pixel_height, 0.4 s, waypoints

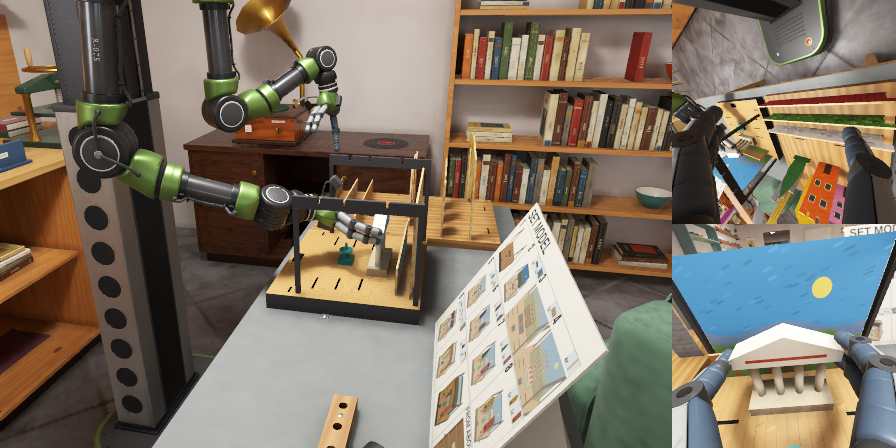R 93 419 1027, 95 22 -21, -22 0 -98, 105, tips 0 -61 146, 12 62 147, -12 60 147. L -35 329 1502, -12 83 -55, 51 53 68, 126, tips 0 75 146, 12 -74 147, -12 -75 147. Base. Camera 529, 0 38 93, 100 0 0

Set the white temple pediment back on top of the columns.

R377226105500499500485t500516502i500485502m500491501 L323137201t500500500i500500500m500500500 B500500500
